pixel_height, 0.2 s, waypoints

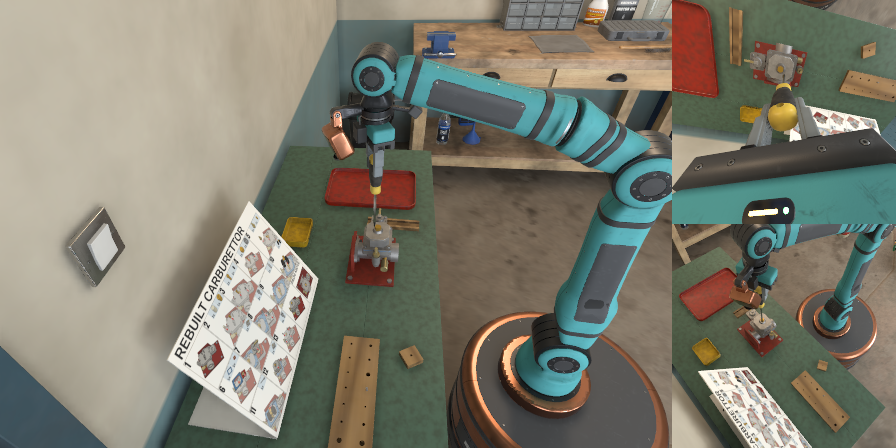R 65 537 797, 1 100 0, 28 0 -96, 31. Camera 871, -3 66 75, 100 4 0

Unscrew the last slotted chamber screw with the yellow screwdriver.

R365173326500525501491
